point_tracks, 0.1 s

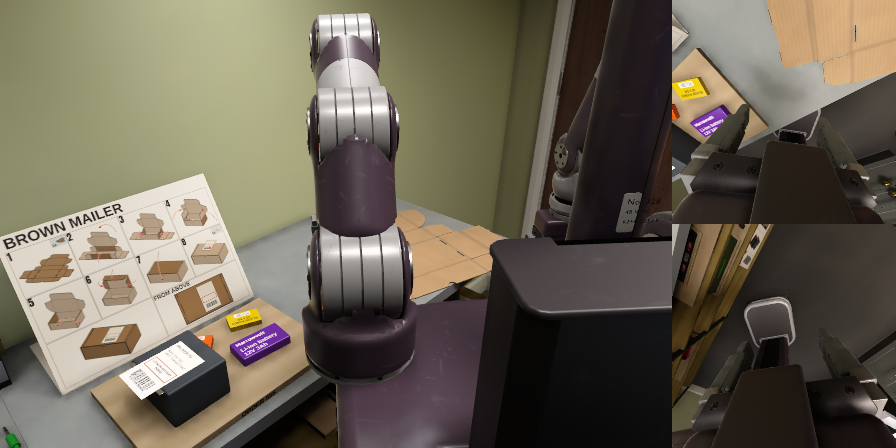R 378 93 876, 3 89 46, 100 -4 1, 94. L 16 61 1045, 3 89 46, 100 -4 1, 94. Base. Camera 682, -3 -89 -46
0: (569.4, 214.6, 0.822)
1: (523.5, 279.2, 0.876)
2: (589.9, 276.4, 0.877)
10: (341.8, 199.0, 0.991)
11: (371.1, 251.7, 1.046)
12: (315.0, 253.9, 1.045)
base: (0.000, 0.000, 0.000)

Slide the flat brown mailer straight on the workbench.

0: (569.9, 214.7, 0.822)
1: (523.9, 279.2, 0.876)
2: (590.4, 276.5, 0.878)
10: (342.3, 198.9, 0.991)
11: (371.6, 251.6, 1.046)
12: (315.5, 253.8, 1.045)
base: (0.013, -0.019, 0.040)
